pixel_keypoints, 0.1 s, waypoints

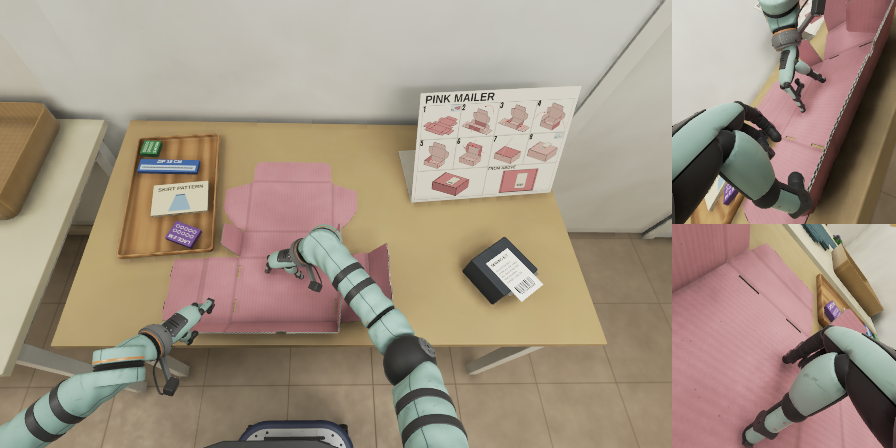R -136 124 942, -6 48 87, -98 -17 2, 54, tips 12 -9 104, 12 78 107, 5 37 54. L -283 210 801, 8 30 95, -49 84 -23, 26, tips 13 -13 91, 13 -66 91, 5 -37 63. Base. Camera 897, 4 -49 -87

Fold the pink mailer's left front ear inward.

R444545510458578509435572508t501514503i500494501m500501498 L348645553368661547378638544t500500500i500500500m500500500 B500499500
